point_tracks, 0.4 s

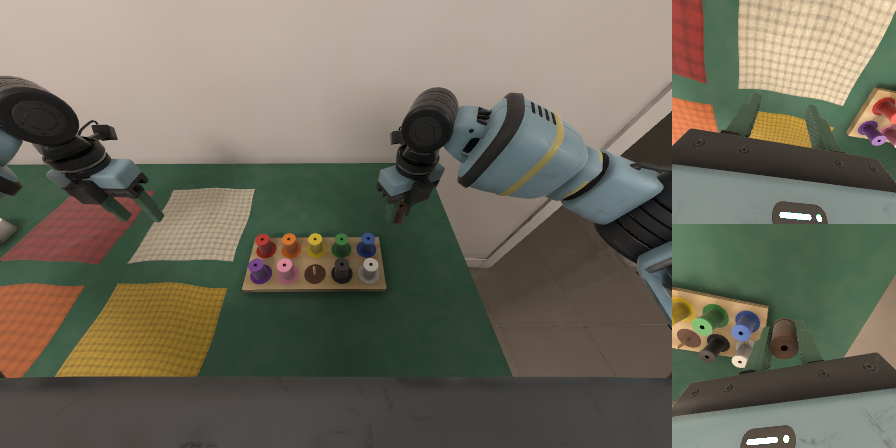R 137 -25 495, -1 61 79, 90 -33 26, 30. L -400 -19 457, -1 62 79, 100 3 -1, 59. Base. Head 0 52. Camera 478, 0 -62 -79
0: (412.2, 167.8, 0.400)
1: (387.5, 215.3, 0.488)
2: (406.4, 208.0, 0.501)
10: (88.2, 165.5, 0.362)
11: (158.0, 214.2, 0.456)
12: (119.7, 213.2, 0.457)
base: (0.000, 0.000, 0.000)
head: (0.001, 0.906)

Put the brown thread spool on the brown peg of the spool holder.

0: (374.0, 183.5, 0.378)
1: (356.7, 230.6, 0.466)
2: (374.9, 221.9, 0.480)
10: (88.1, 165.6, 0.362)
11: (158.0, 214.3, 0.456)
12: (119.7, 213.3, 0.457)
